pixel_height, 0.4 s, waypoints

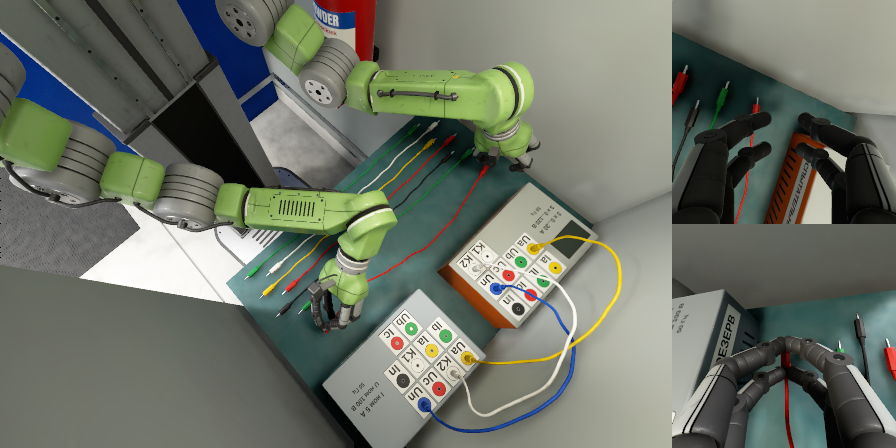R -53 677 7, -31 70 -64, -72 28 64, 0, tips 18 -3 145, 18 5 146, -18 9 146, -18 -6 146. L 327 631 343, 45 89 8, 82 -37 -44, 27, tips 18 21 146, 18 -21 147, -18 -21 147, -18 21 147. Base. Camera 746, -6 95 30, 100 6 0

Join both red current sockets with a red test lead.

R333317102518524455501t500535470i500451451m500450454r500548454 L499157096537523482499t500500500i500500500m500501500r500499500
